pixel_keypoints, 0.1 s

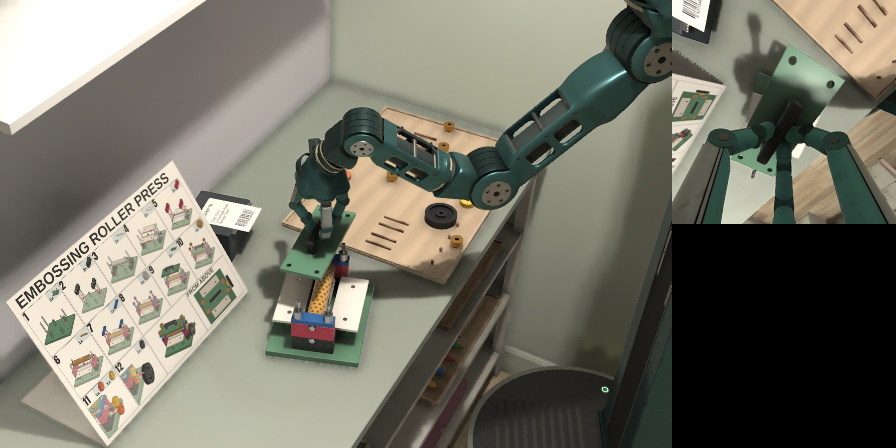R -24 7 1720, 0 75 66, 94 23 -26, 12, tips 0 -21 152, 9 5 149, -10 5 149. Base. Camera 1303, 1 -76 -65

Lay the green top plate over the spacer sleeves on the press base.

R486449481481526480492529483t500522488i496487495m502488495 B500500500
